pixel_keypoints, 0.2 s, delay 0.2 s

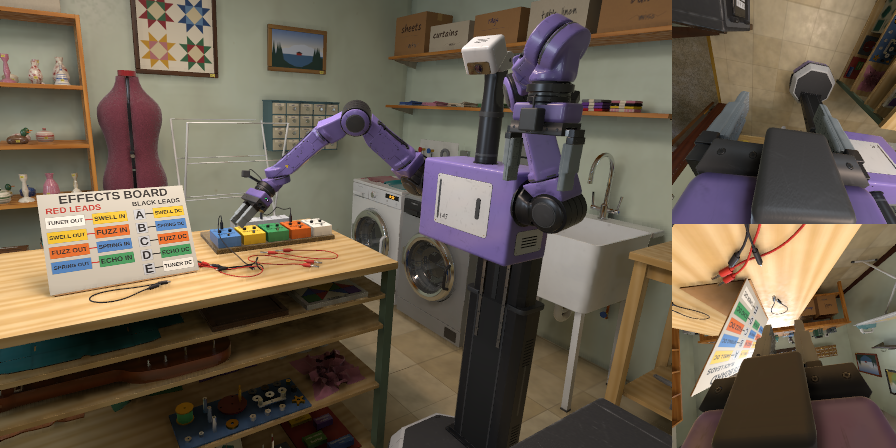R -318 -8 1444, -58 76 -31, 66 22 -72, 30. L 338 -77 749, -3 96 26, -51 -24 82, 94. Base. Camera 1413, 3 -96 -26

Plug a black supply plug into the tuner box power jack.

R423487530396523533405530529 L709321500670423500730439500 B500500500
